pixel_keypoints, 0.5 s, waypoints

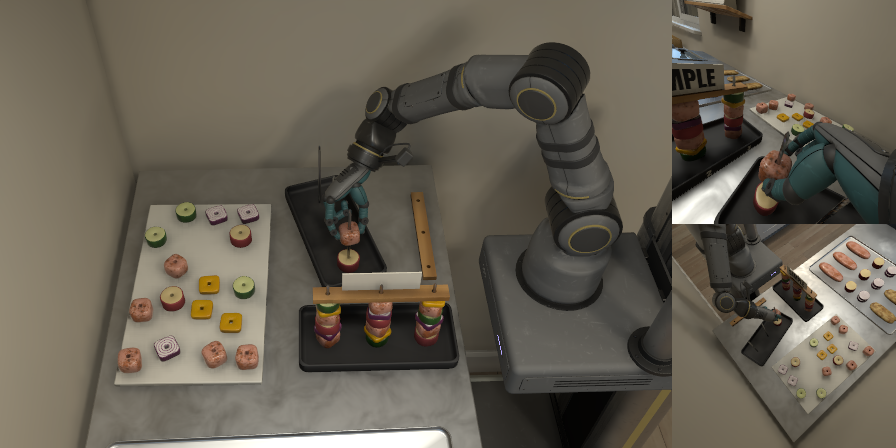R 21 12 1269, 15 93 33, -95 24 -22, 18, tips 14 18 104, 13 59 105, 5 37 53. Base. Camera 1055, 1 -66 -75

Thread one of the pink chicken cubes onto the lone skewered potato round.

R500439530516533528505538530t500513497i502489497m500500500 B500500500
